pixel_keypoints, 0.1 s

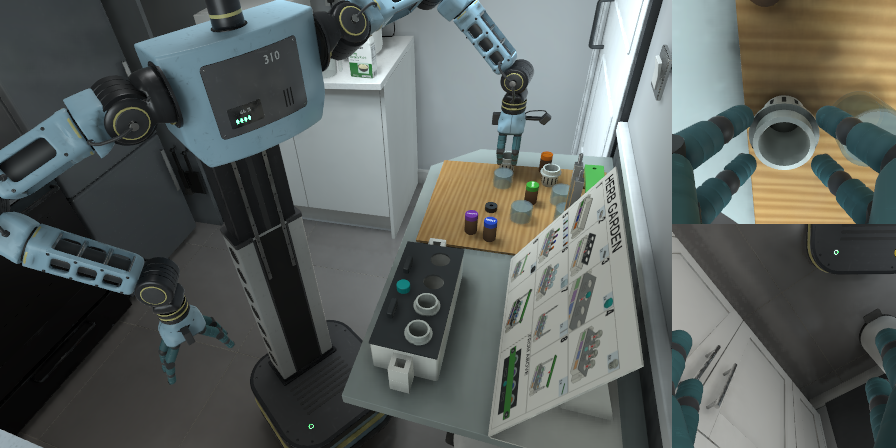R -289 273 955, 14 77 63, 81 -45 38, 112, tips 19 -66 131, 19 66 131, -19 66 131, -19 -66 131. L 472 -190 1252, 13 77 62, -36 62 -69, 38, tips 19 28 131, 19 -27 131, -19 -27 131, -19 27 131. Base. Camera 761, -14 -77 -62

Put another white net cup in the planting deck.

R342638500i500500500m500500500 L674337501669406499671387503r500500500
